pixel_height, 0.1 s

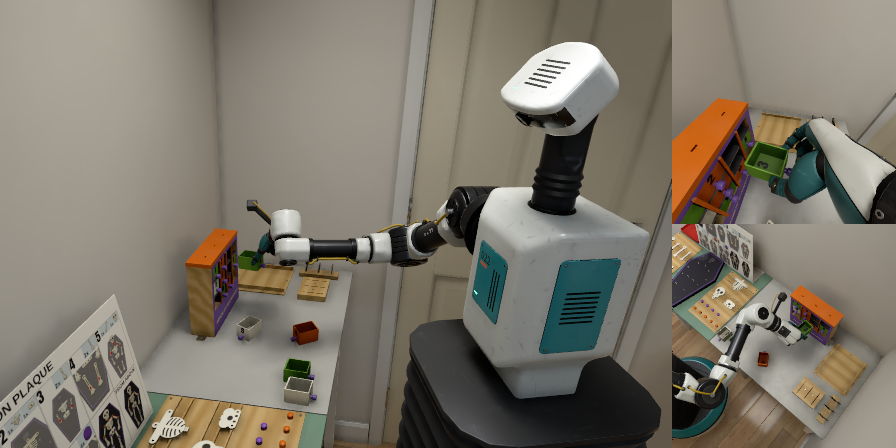R -185 633 1236, -52 84 13, 25 1 97, 24, tips 15 20 124, 16 73 125, 6 45 62, -10 43 56, -22 41 51. Base. Camera 831, 2 39 92, 100 -5 0

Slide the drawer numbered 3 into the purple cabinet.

R251253202501500501485t501516497i502484497m500500500r499500500l501500500 B500500500
